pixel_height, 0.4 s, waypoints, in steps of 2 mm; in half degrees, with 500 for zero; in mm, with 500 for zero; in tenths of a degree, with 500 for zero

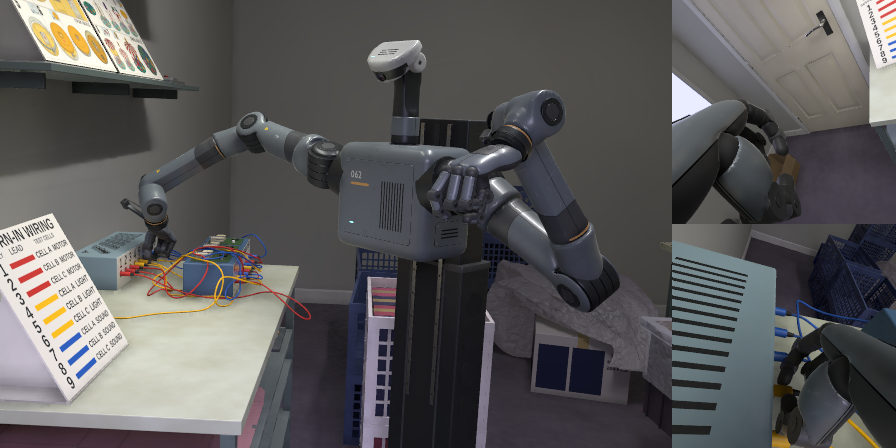R -525 454 2031, -30 95 1, 38 11 92, 0, tips 13 35 106, 25 57 109, 6 45 63, -14 42 56. L 191 160 1060, -17 98 -11, 80 20 56, 10, tips 18 -28 107, 26 -65 109, 6 -44 75, -13 -40 67. Base. Camera 1307, 1 16 99, 100 -4 0

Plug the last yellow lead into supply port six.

R150260426500500500512t506491501i501506500m500498511r500498509 L456223573500500500501t500500499i500499500m500500500r500499500 B500500500
